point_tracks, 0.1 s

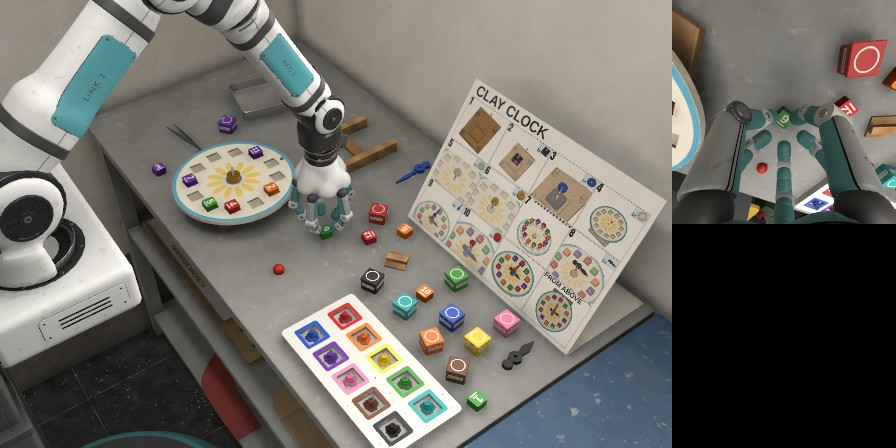R -23 -10 1487, 3 73 68, 24 66 -71, 33, tips 0 -25 146, 23 -7 145, 14 20 145, -14 19 145, -23 -8 145. Base. Camera 1838, -3 -73 -69
0: (320.5, 168.8, 1.405)
1: (319.9, 208.7, 1.506)
2: (326.2, 226.8, 1.468)
3: (0.000, -0.025, 0.146)
4: (0.023, -0.007, 0.145)
5: (0.014, 0.020, 0.145)
6: (-0.014, 0.019, 0.145)
7: (-0.023, -0.008, 0.145)
base: (0.000, 0.000, 0.000)

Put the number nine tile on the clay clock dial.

0: (321.0, 176.5, 1.417)
1: (320.6, 216.1, 1.517)
2: (326.5, 233.1, 1.481)
3: (0.000, -0.023, 0.145)
4: (0.020, -0.006, 0.144)
5: (0.013, 0.018, 0.144)
6: (-0.012, 0.016, 0.144)
7: (-0.020, -0.007, 0.144)
